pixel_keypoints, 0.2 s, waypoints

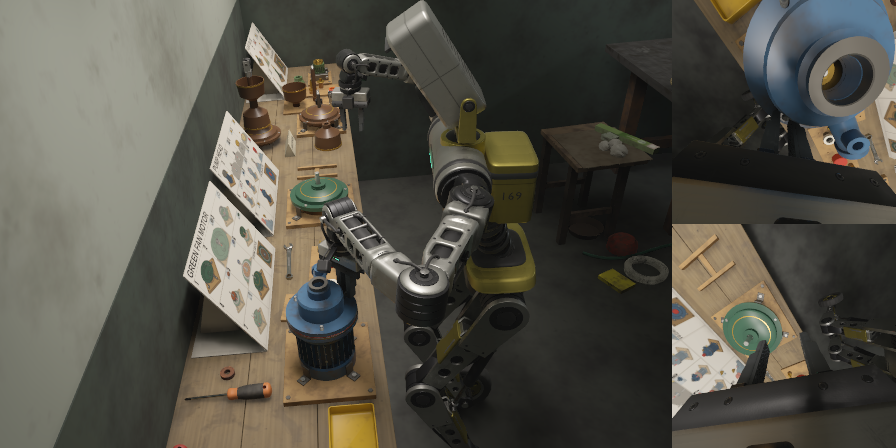R 54 -308 1801, 8 82 57, 96 9 -26, 44. L 26 150 1298, 8 82 57, -75 -33 58, 12. Base. Camera 1064, -8 -82 -57

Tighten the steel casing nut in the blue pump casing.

R513299500506352500526354500 L506534500508594498513601501 B500500500
